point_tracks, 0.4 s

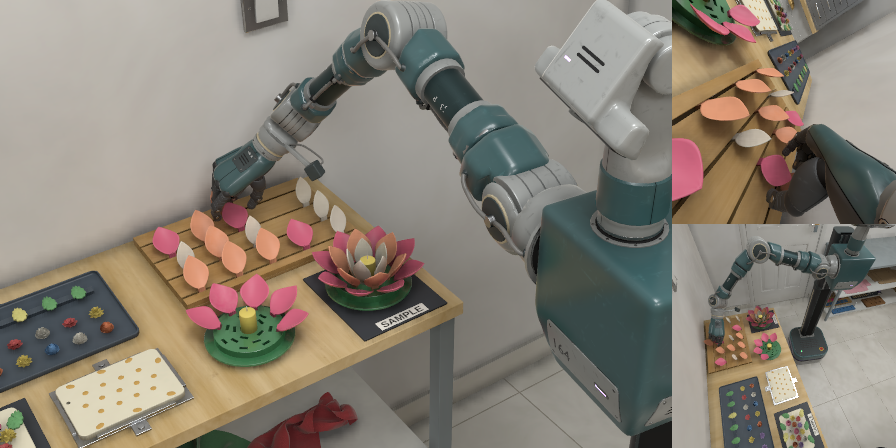R -180 -26 1785, -18 58 79, -85 32 -43, 34, tips 15 13 124, 15 80 125, 6 44 74, -10 40 66, -21 39 59. Base. Camera 1035, -5 -82 -57
0: (241.0, 166.1, 1.690)
1: (247.2, 203.6, 1.796)
2: (220.2, 213.2, 1.773)
3: (0.015, 0.013, 0.124)
4: (0.015, 0.080, 0.125)
5: (0.006, 0.044, 0.074)
6: (-0.010, 0.040, 0.066)
7: (-0.021, 0.039, 0.059)
base: (0.000, 0.000, 0.000)

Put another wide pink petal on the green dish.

0: (241.4, 168.6, 1.691)
1: (247.3, 205.9, 1.798)
2: (220.8, 215.3, 1.775)
3: (0.015, 0.014, 0.124)
4: (0.015, 0.080, 0.126)
